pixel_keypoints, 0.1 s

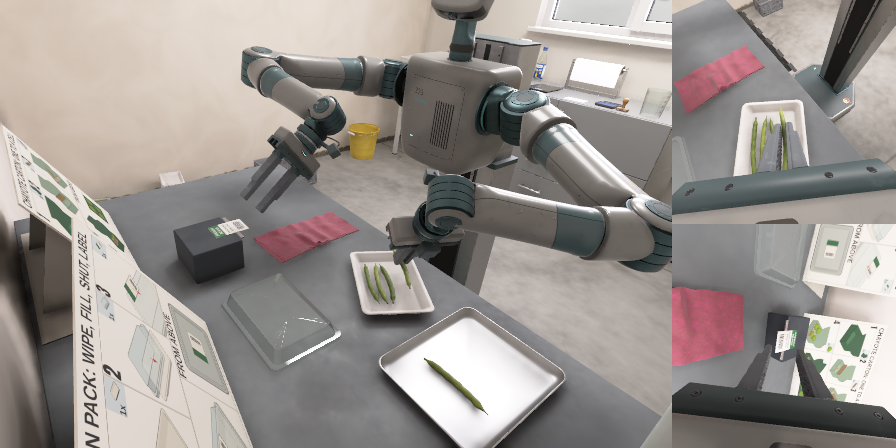R -185 -53 941, -64 76 -8, -48 -48 -73, 45. L 141 71 885, -15 41 90, 98 -6 19, 9. Base. Camera 567, 4 -86 -51

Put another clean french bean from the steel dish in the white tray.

R452404500 L582527510569557508558558509 B500500500
